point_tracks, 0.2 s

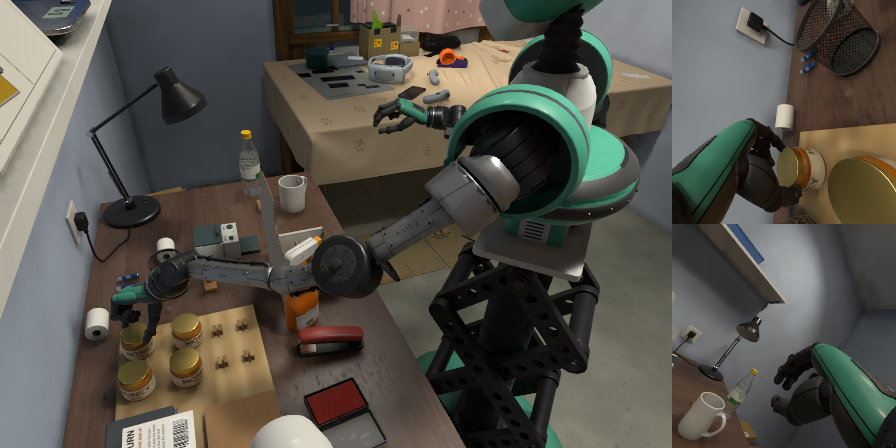R 128 -285 1348, -82 41 40, -56 -70 -44, 13, tips 15 33 124, 24 61 125, 7 61 125, -10 40 66, -22 39 59. L -417 222 968, -26 93 28, 84 36 -41, 32, tips 15 -16 124, 15 -82 125, 6 -43 74, -10 -40 66, -21 -39 59. Base. Camera 821, 0 -81 -58
0: (415.7, 104.1, 1.300)
1: (381.9, 129.7, 1.355)
2: (376.0, 120.7, 1.341)
3: (0.015, 0.033, 0.124)
4: (0.024, 0.061, 0.125)
5: (0.007, 0.061, 0.125)
6: (-0.010, 0.040, 0.066)
7: (-0.022, 0.039, 0.059)
10: (143.9, 278.1, 0.935)
11: (144.0, 335.0, 0.958)
12: (127.5, 323.9, 0.978)
13: (0.015, -0.016, 0.124)
14: (0.015, -0.082, 0.125)
15: (0.006, -0.043, 0.074)
16: (-0.010, -0.040, 0.066)
17: (-0.021, -0.039, 0.059)
base: (0.000, 0.000, 0.000)

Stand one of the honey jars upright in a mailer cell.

0: (415.7, 104.1, 1.300)
1: (381.9, 129.7, 1.355)
2: (376.0, 120.6, 1.341)
7: (-0.021, 0.039, 0.059)
10: (143.7, 277.8, 0.934)
11: (141.1, 332.9, 0.960)
12: (129.9, 325.4, 0.975)
13: (0.016, -0.038, 0.120)
14: (0.017, -0.058, 0.121)
15: (0.007, -0.043, 0.071)
16: (-0.010, -0.040, 0.063)
17: (-0.020, -0.040, 0.057)
